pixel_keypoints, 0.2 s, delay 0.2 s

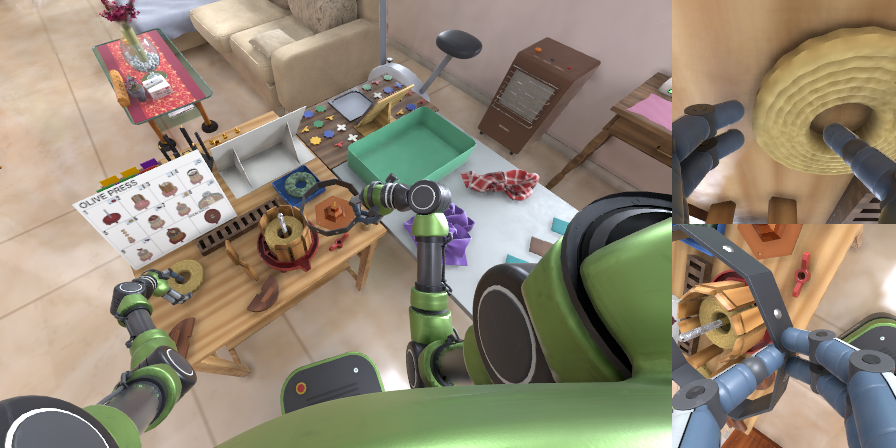R 68 -28 780, -31 28 91, 85 52 13, 0, tips 0 -7 145, 12 7 146, -12 7 146. L -544 226 987, 26 33 91, -52 -74 42, 56, tips 0 37 145, 12 -36 146, -12 -36 146. Base. Camera 1757, 0 -51 -86

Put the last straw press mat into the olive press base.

R543460498520481498526486498t500523486i500483491m500483491 L322588514347586508351604517t500490500i500509500m500509500 B500500500
